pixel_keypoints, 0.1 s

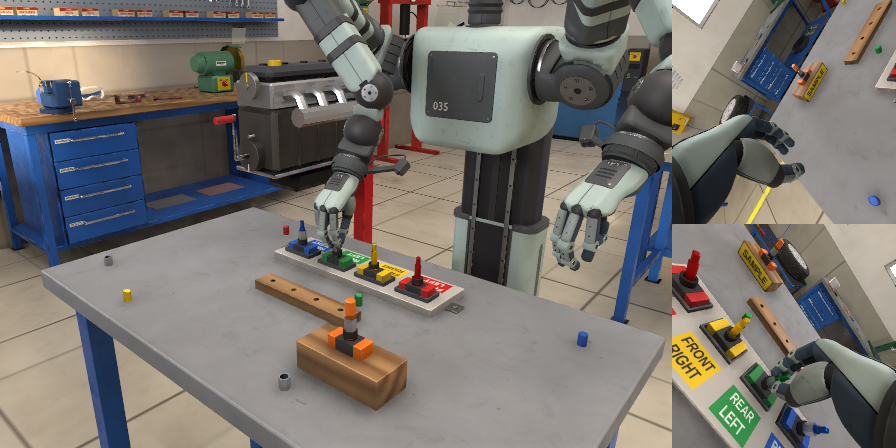R 4 29 959, 1 94 34, -59 28 -76, 5, tips 12 31 104, 19 47 105, 5 50 105, -8 34 51. L 290 38 655, 1 94 34, 84 -19 51, 22, tips 12 -22 105, 20 -56 105, 5 -56 105, -9 -34 55. Base. Camera 411, 0 -94 -34

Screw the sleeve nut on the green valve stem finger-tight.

R501428500505525497496529506t503517493i498491496m500491496r500500498 L755400499749541498730552501t500500500i500500500m500501500r500500500 B500500500
